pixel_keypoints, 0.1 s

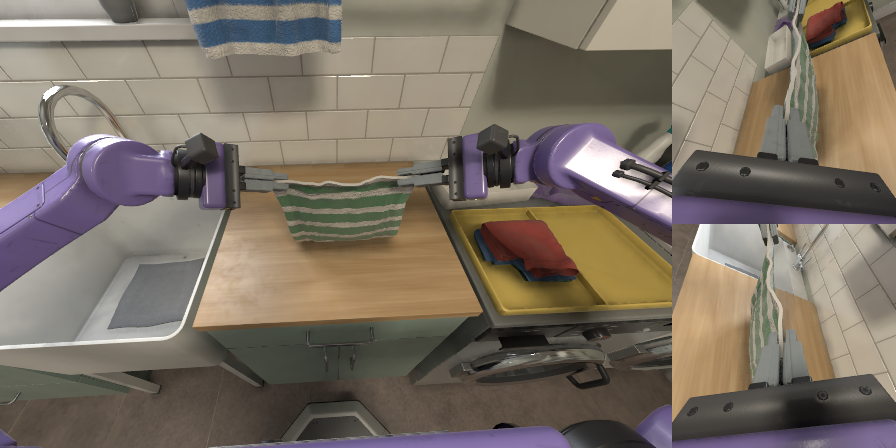R 126 -83 433, -84 3 55, -3 -100 0, 7. L -100 -73 424, 80 -3 60, 4 100 0, 6. Base. Head -3 48. Camera 569, 0 -67 -74

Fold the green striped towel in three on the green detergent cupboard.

R645444511569475504567449513 L368459513444479507443462513 B500500500
